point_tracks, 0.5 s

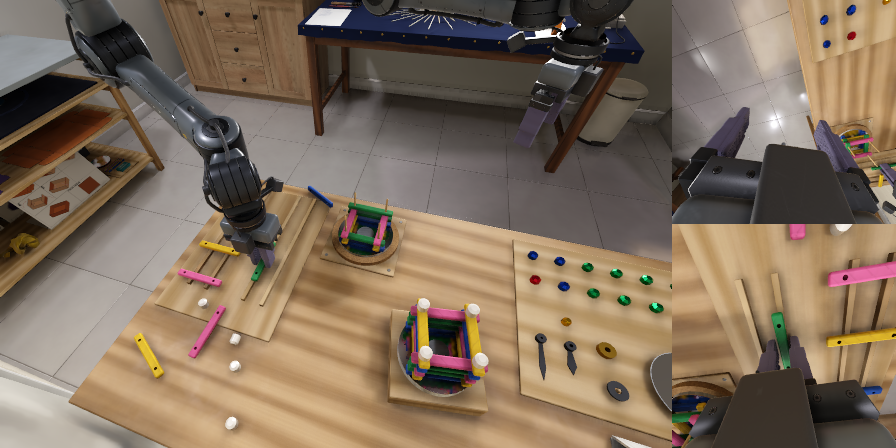R -151 70 642, 3 65 76, -96 -19 20, 19. L 376 -182 580, 3 65 76, -71 55 -44, 94. Base. Camera 556, -3 -65 -76
0: (247.6, 218.6, 0.551)
1: (270.6, 259.0, 0.638)
2: (253.5, 255.0, 0.646)
10: (570.5, 58.5, 0.489)
11: (522.0, 139.1, 0.555)
12: (548.2, 113.9, 0.605)
base: (0.000, 0.000, 0.000)

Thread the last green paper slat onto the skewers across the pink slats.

0: (251.1, 210.2, 0.536)
1: (272.3, 251.8, 0.625)
2: (258.3, 249.7, 0.630)
